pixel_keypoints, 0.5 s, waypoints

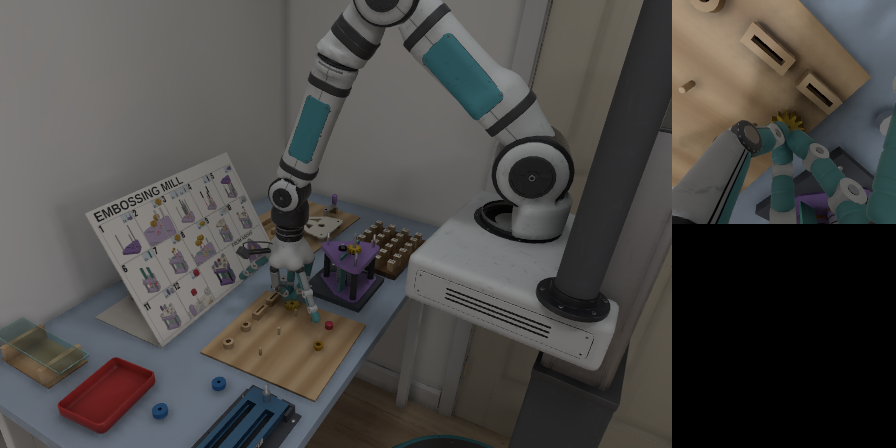R -105 156 1068, -5 88 47, 63 -33 70, 1, tips 0 -7 147, 112 -36 129, 7 7 148, -6 6 150, -111 -36 131. Base. Camera 686, 5 -88 -46

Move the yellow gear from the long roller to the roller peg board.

R458487472452565466463554480t500488500i500500500m505508499r495509497l498499498 B500500500
